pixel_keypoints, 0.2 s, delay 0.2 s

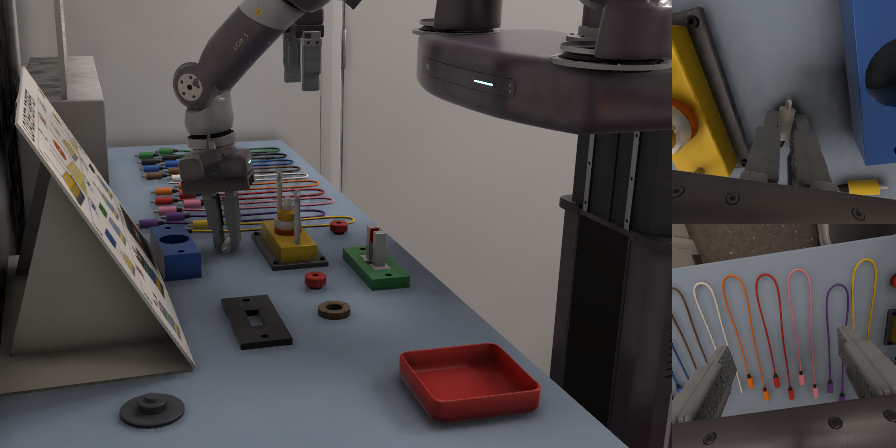R -59 -244 1486, -1 96 29, 33 28 -90, 94. L -157 18 1269, 11 95 30, -99 8 12, 13. Base. Camera 1264, 1 -96 -29

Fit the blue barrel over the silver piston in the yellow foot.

R465174500 L377398496378519498393522489 B500500500
